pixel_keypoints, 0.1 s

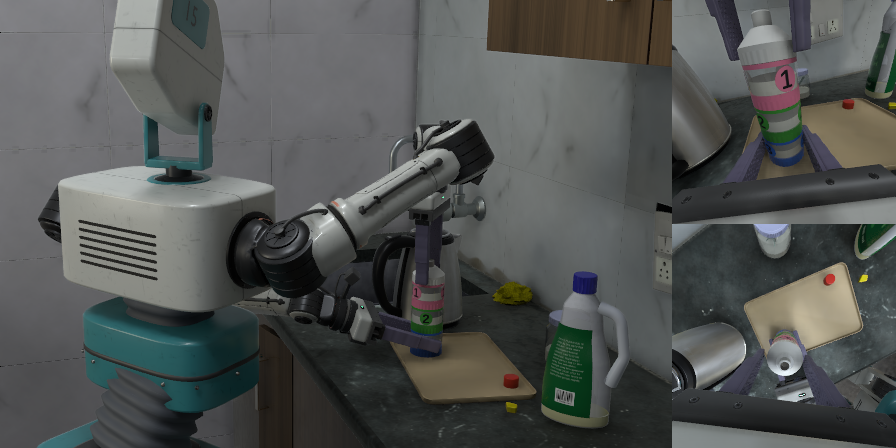R 179 94 1712, -1 97 24, -37 22 -90, 72. L 187 228 1742, 94 28 17, 11 23 -97, 62. Base. Camera 657, 1 -97 -23

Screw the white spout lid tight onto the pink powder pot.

R592481500596563496585578505 L536646500597680503588660498
